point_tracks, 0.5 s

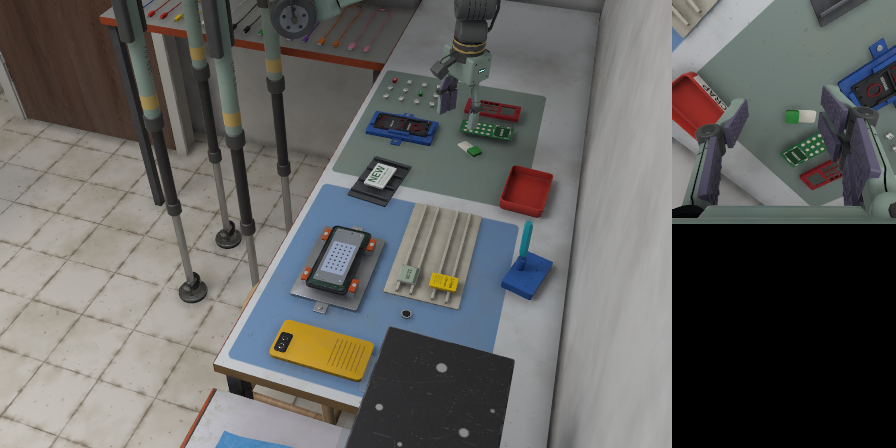R 258 -232 1371, 1 72 69, -56 -57 61, 67. Base. Camera 926, -1 -73 -69
0: (465.7, 60.8, 1.288)
1: (472.9, 122.1, 1.344)
2: (444.8, 102.6, 1.397)
base: (0.000, 0.000, 0.000)

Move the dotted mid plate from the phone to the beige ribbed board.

0: (430.2, 95.4, 1.233)
1: (442.5, 156.1, 1.292)
2: (408.4, 138.0, 1.338)
